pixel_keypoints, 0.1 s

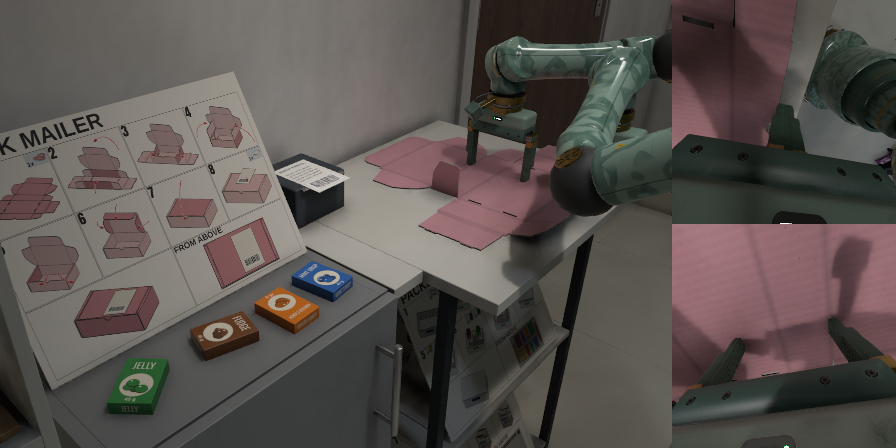R 320 -113 1285, 0 87 49, -74 -33 59, 109. L 466 -57 1149, 4 89 46, 73 29 -62, 0. Base. Camera 542, -1 -87 -49

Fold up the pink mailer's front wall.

R667333502690433501631404504 L769340497761439500751435499 B500500500
